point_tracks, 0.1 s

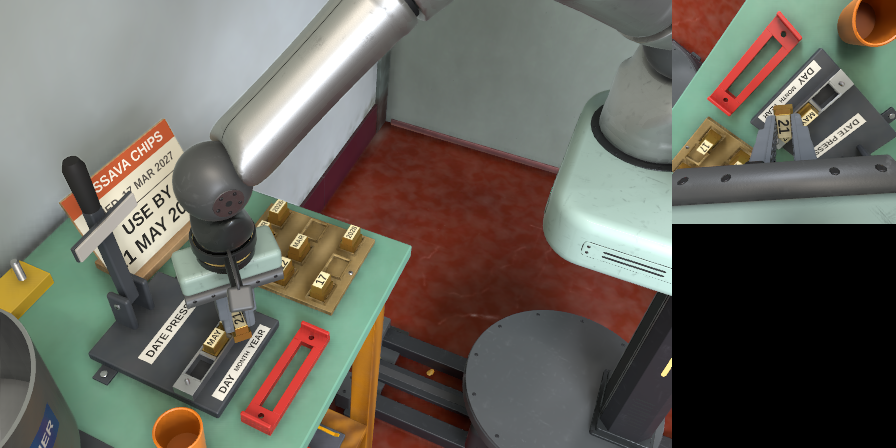R -118 112 829, 0 69 73, -92 28 -26, 15. Camera 767, 0 -69 -72
0: (224.9, 250.5, 0.742)
1: (250.6, 311.9, 0.834)
2: (222.7, 321.1, 0.825)

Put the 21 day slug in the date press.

0: (201.9, 262.7, 0.734)
1: (223.9, 328.2, 0.821)
2: (207.1, 327.9, 0.821)
